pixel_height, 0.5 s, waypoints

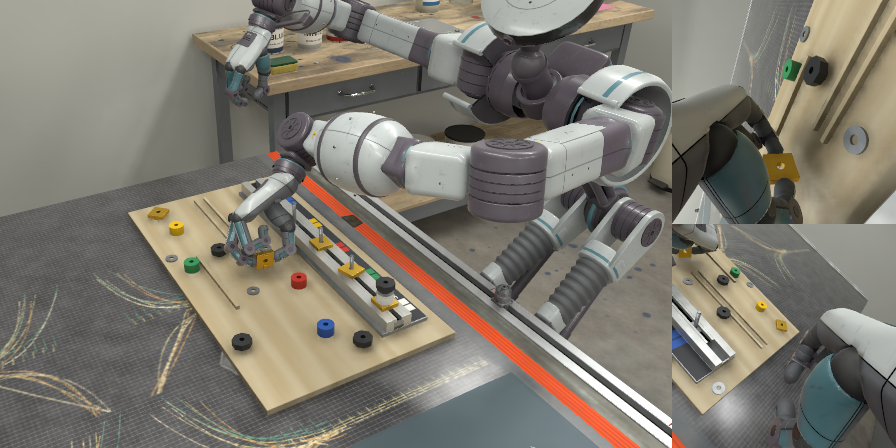R -195 626 1582, -1 100 0, -63 0 -78, 10, tips 24 37 133, 26 79 135, 9 55 92. L -125 769 1127, 20 81 -55, 92 3 39, 16, tips 24 -32 133, 26 -82 136, 9 -55 81. Base. Camera 806, 0 52 86, 100 -1 0

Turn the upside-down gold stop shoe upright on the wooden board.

R248102180500500500499t500499500i500500500m500500500 L265264034539480523485t500494498i501508497m500500497
